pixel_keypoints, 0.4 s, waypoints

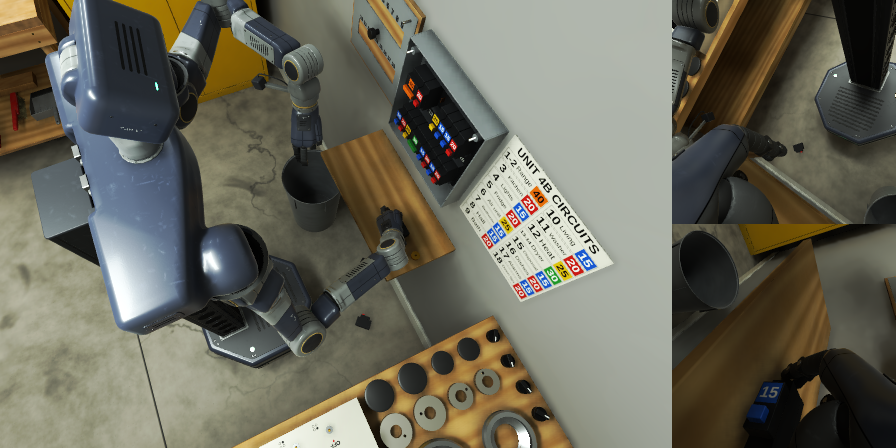R 189 13 1207, 49 10 87, -43 -84 34, 94, tips 15 -8 124, 23 101 126, 6 101 125, -10 40 66, -22 39 59. L -88 -226 1009, 1 0 100, 4 -100 0, 96, tips 15 13 123, 24 -101 126, 6 -106 125, -10 -40 66, -22 -39 60. Base. Camera 1989, 3 -39 -92

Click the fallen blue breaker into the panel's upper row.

R543499500565525501550485499t500504500i500496500m500495500r500500500l500500500 L462356501t500500500i500496498m500500500r500500500l500500500 B500500500
